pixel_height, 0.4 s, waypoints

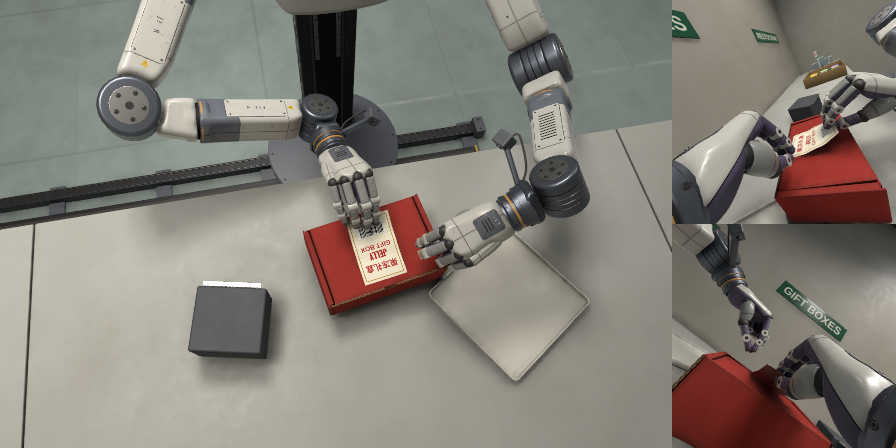R 54 776 317, 28 48 -83, 24 -88 -42, 0, tips 16 42 124, 21 54 125, 5 52 126, -12 49 120, -28 50 109. L 145 763 262, -52 85 -5, 70 46 54, 0, tips 15 -40 124, 24 -50 125, 7 -50 125, -10 -42 60, -22 -40 54. Base. Camera 883, 0 93 37, 100 1 0

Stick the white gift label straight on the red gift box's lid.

R369218107t500511496i499493497m500493496r500500500l500500500 L394256102t500497499i500501500m500501499r500501499l501499500
